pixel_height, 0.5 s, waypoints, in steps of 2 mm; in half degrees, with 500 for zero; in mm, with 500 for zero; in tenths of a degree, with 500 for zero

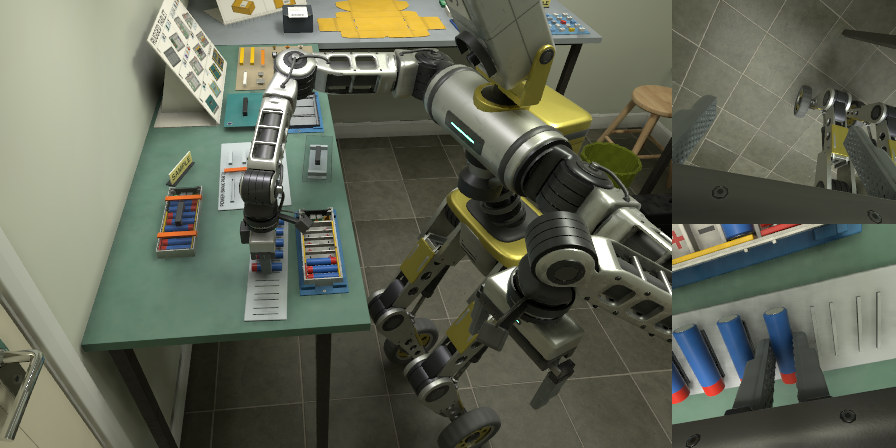R -128 779 708, 0 100 0, 6 0 -100, 17. L 238 563 350, 0 100 0, -46 0 89, 110. Base. Camera 1623, 2 68 73, 100 -2 0

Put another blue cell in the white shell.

R266253437500491500483 B500500500
